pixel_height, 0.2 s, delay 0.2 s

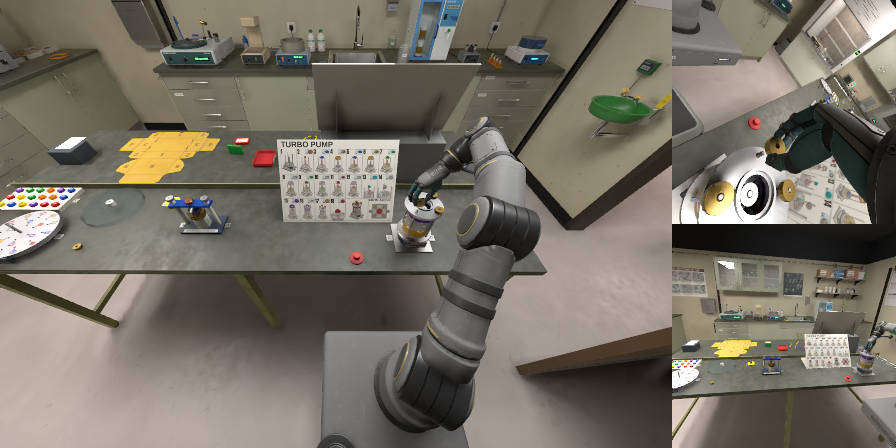R 246 458 473, -5 100 -1, -97 -5 -23, 21, tips 12 21 105, 20 55 105, 5 53 105. Base. Head 0 50. Camera 687, 0 77 64, 100 0 0

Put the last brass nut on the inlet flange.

R418203216500500500485t501506499i500497500m500499500 B500500500
